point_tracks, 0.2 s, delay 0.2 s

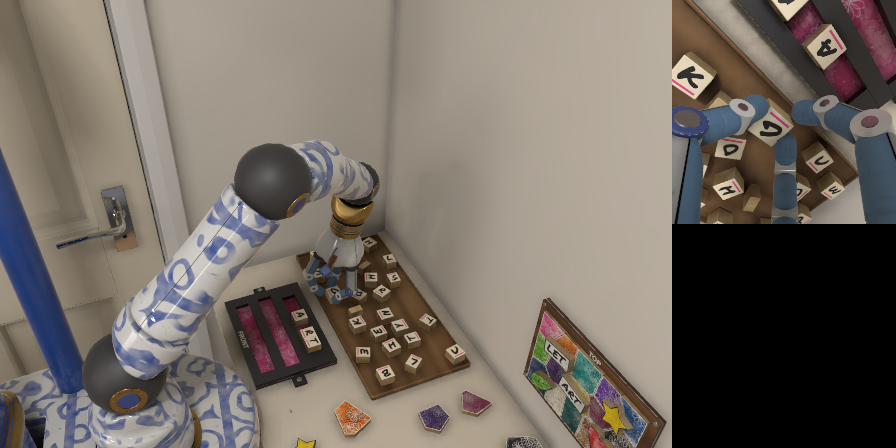R -14 129 1245, -21 79 57, -65 -55 52, 24, tips 0 -22 146, 13 8 144, -19 12 146. Camera 934, -1 -79 -62
0: (340.8, 241.3, 1.176)
1: (335.1, 295.9, 1.233)
2: (320.6, 282.3, 1.256)
3: (0.000, -0.022, 0.146)
4: (0.013, 0.008, 0.144)
5: (-0.019, 0.012, 0.146)

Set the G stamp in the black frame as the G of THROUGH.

0: (301.1, 258.8, 1.118)
1: (294.0, 312.6, 1.179)
2: (284.7, 302.6, 1.195)
3: (0.000, -0.018, 0.144)
5: (-0.016, 0.006, 0.144)
